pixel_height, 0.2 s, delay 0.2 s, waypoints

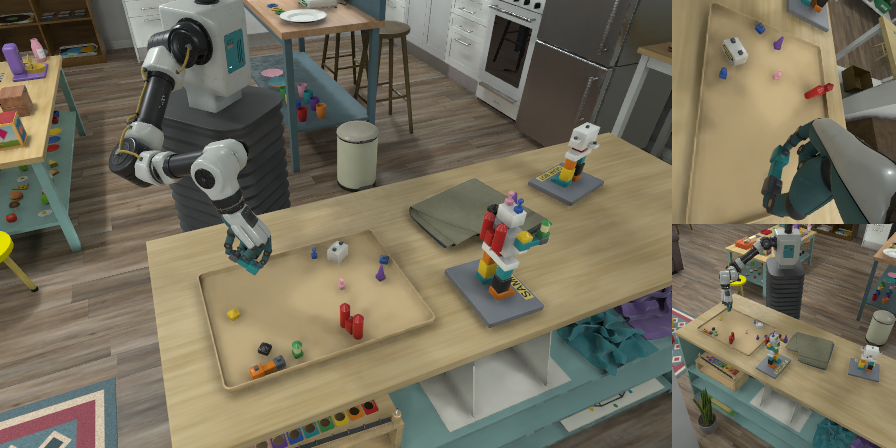R -207 699 775, -34 94 1, 92 33 -23, 40, tips 15 10 125, 15 86 125, 6 45 62, -11 42 56, -22 42 51. Base. Camera 833, 0 62 79, 100 1 0

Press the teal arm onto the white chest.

R259239188480543479485t501519498i501482499m500500500r500500500l500500500 B500500500
